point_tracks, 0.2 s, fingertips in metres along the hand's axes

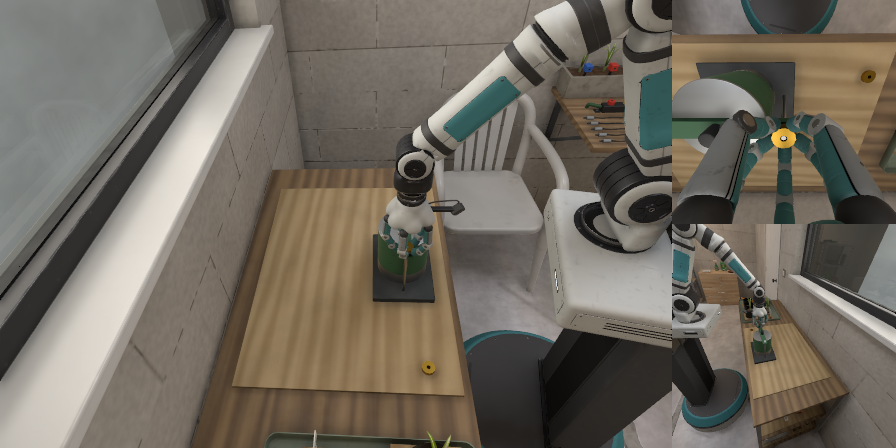R 165 52 932, 7 71 70, -85 41 -33, 23, tips 0 -20 146, 18 -6 147, 11 15 146, -11 16 147, -19 -5 147. Base. Camera 903, -6 -71 -70
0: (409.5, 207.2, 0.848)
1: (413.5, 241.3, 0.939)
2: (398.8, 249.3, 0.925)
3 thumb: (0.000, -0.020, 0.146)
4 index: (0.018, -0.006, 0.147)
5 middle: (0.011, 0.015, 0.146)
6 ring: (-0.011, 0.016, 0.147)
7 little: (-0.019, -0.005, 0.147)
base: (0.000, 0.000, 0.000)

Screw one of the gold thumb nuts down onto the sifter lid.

0: (409.9, 206.8, 0.848)
1: (412.4, 244.3, 0.933)
2: (400.2, 245.6, 0.932)
3 thumb: (0.000, -0.007, 0.140)
4 index: (-0.001, 0.002, 0.136)
5 middle: (0.001, 0.001, 0.136)
6 ring: (-0.001, -0.002, 0.136)
7 little: (-0.001, -0.001, 0.136)
